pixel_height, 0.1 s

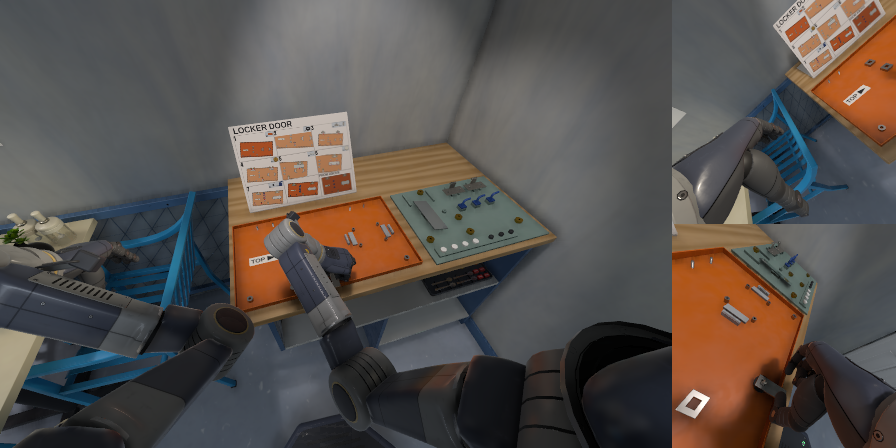R 0 619 388, 0 100 0, 96 0 28, 16, tips 17 25 107, 17 69 108, 6 43 74, -10 40 65, -22 40 58. L -423 446 260, 0 100 0, 19 0 -98, 96, tips 15 12 123, 21 -106 124, 4 -106 125, -13 -107 122, -28 -104 102. Base. Camera 667, 0 73 68, 100 0 0

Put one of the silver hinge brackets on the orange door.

R338265089500499500499t500499500i500500500m500500500r500500501l500500500 L119281222 B500500500
